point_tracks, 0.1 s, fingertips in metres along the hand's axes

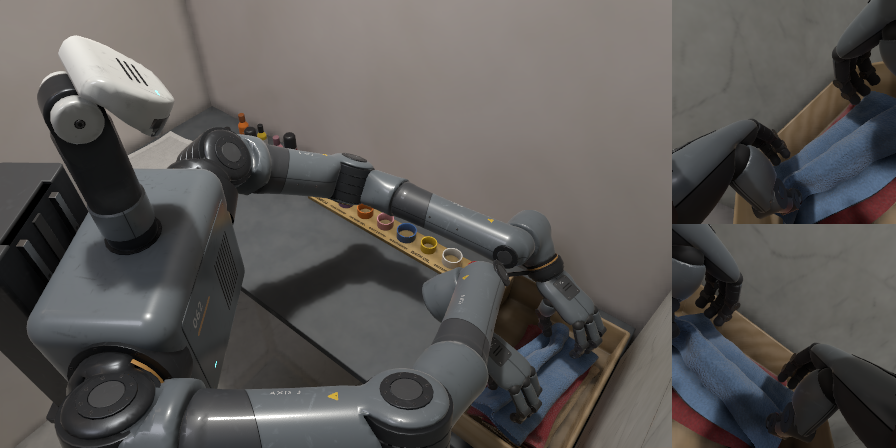R 302 296 880, 18 78 59, 68 34 -65, 45, tips 17 16 123, 26 77 125, 6 77 124, -15 78 121. L 427 218 947, 17 78 60, -61 -40 69, 44, tips 17 -17 123, 26 -77 125, 6 -77 124, -15 -78 121. Base. Camera 933, -4 -69 -72
0: (509.6, 348.4, 0.808)
1: (491.3, 381.8, 0.901)
2: (524.6, 402.6, 0.859)
3 thumb: (0.017, 0.016, 0.123)
4 index: (0.026, 0.077, 0.125)
5 middle: (0.006, 0.077, 0.124)
6 ring: (-0.015, 0.078, 0.121)
10: (568.6, 294.2, 0.875)
11: (546.3, 329.5, 0.969)
12: (577.3, 348.4, 0.925)
13 thumb: (0.017, -0.017, 0.123)
14 index: (0.026, -0.077, 0.125)
15 middle: (0.006, -0.077, 0.124)
16 ring: (-0.015, -0.078, 0.121)
base: (0.000, 0.000, 0.000)

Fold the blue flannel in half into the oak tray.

0: (508.9, 350.3, 0.813)
1: (490.7, 383.4, 0.905)
2: (523.8, 404.2, 0.863)
5 middle: (0.006, 0.078, 0.124)
6 ring: (-0.016, 0.077, 0.121)
10: (567.3, 296.7, 0.879)
11: (545.2, 331.6, 0.973)
12: (576.1, 350.5, 0.929)
13 thumb: (0.017, -0.016, 0.123)
16 ring: (-0.016, -0.077, 0.121)
